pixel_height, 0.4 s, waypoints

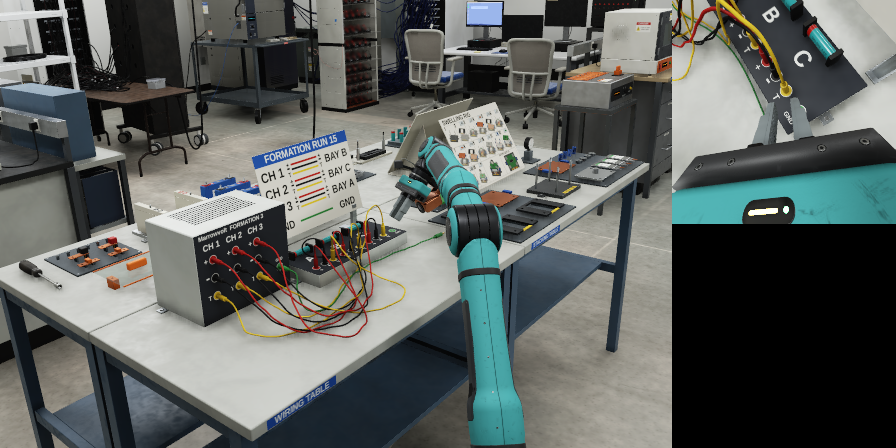R 152 698 1918, -57 78 -28, -45 -1 89, 20. Camera 795, -2 35 94, 100 5 0

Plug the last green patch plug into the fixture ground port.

R412205121541485453500
